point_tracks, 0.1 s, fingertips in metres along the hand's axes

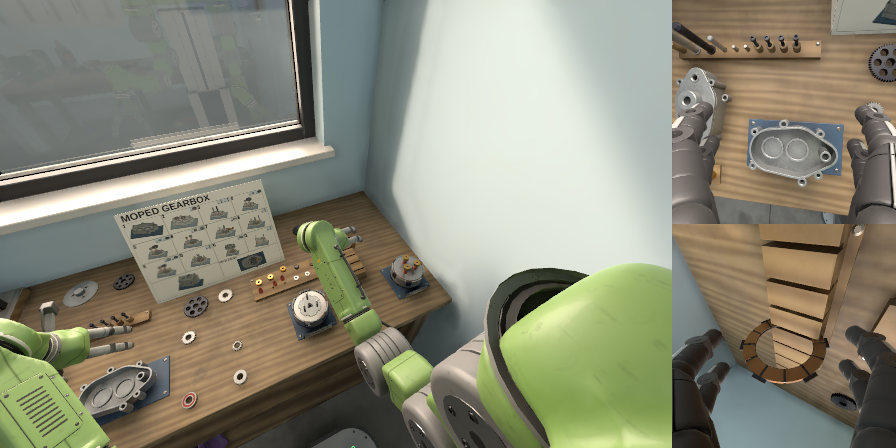R 20 77 878, 27 18 95, -79 60 12, 114, tips 18 -65 147, 18 65 147, -18 64 147, -18 -65 147. L -554 282 573, -30 41 86, 89 -20 40, 126, tips 18 74 147, 18 -74 147, -18 -74 147, -18 74 147. Base. Camera 774, 0 -70 -72
0: (330.8, 241.8, 0.764)
1: (356.8, 233.9, 0.870)
2: (325.5, 257.1, 0.886)
3 thumb: (0.018, -0.065, 0.147)
4 index: (0.018, 0.065, 0.147)
5 middle: (-0.018, 0.064, 0.147)
6 ring: (-0.018, -0.065, 0.147)
10: (50.7, 350.3, 0.470)
11: (126.0, 337.1, 0.603)
12: (41.7, 363.5, 0.544)
13 thumb: (0.018, 0.074, 0.147)
14 index: (0.018, -0.074, 0.147)
15 middle: (-0.018, -0.074, 0.147)
16 ring: (-0.018, 0.074, 0.147)
base: (0.000, 0.000, 0.000)

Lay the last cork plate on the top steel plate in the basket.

0: (334.6, 245.0, 0.783)
1: (359.6, 236.9, 0.888)
2: (328.8, 259.5, 0.904)
10: (50.7, 350.3, 0.470)
11: (126.1, 337.0, 0.603)
12: (41.8, 363.5, 0.544)
